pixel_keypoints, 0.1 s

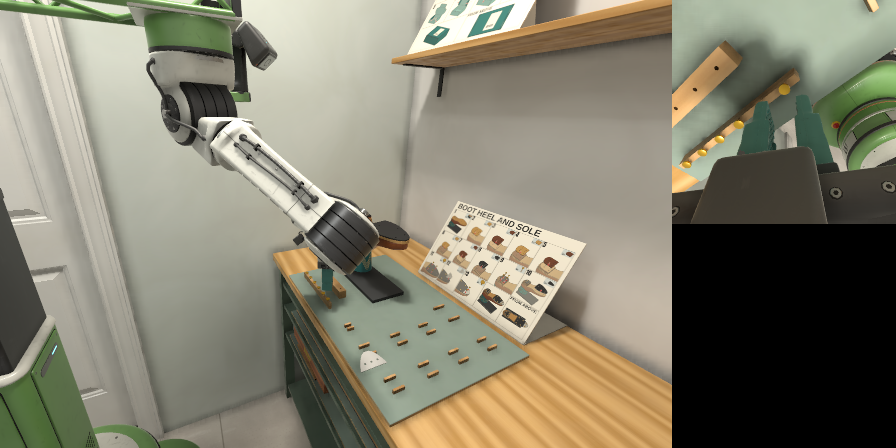R -25 176 904, -2 94 34, -6 34 -94, 22. Base. Camera 1365, 2 -94 -35

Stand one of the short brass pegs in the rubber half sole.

R491541506491590505490601506 B500500500
